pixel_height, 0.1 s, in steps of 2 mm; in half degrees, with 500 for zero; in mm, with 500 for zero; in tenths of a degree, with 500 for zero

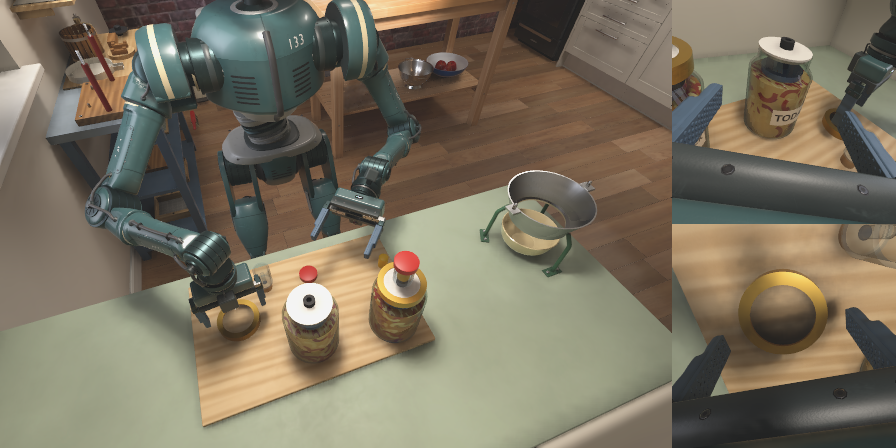R -228 701 365, 0 100 1, 91 0 42, 110. L 2 596 464, -40 17 -90, -91 0 40, 110. Base. Camera 1567, -1 76 65, 100 1 0

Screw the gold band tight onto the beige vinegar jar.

R235313424500500500497
